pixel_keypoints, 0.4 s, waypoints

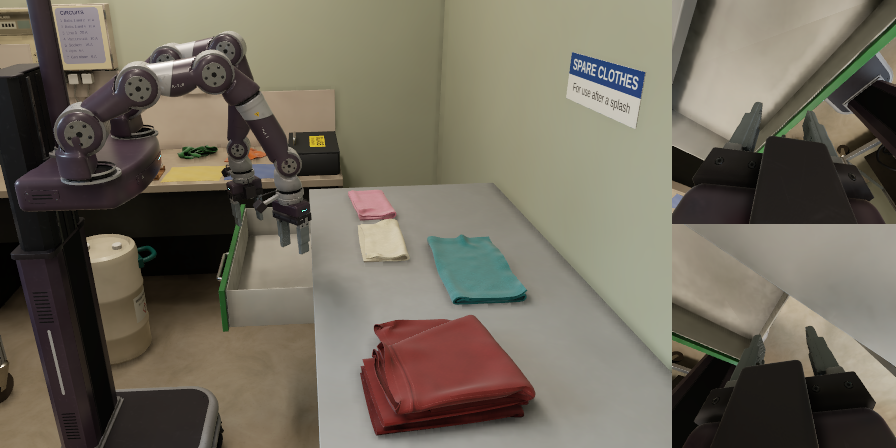R -108 54 1544, 5 92 39, 72 24 -65, 60. L -264 -17 1809, 8 92 39, -84 27 -47, 60. Base. Camera 1534, -2 -92 -38

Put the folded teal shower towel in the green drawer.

R468475478466532483479548472 L444428486441492478456478493
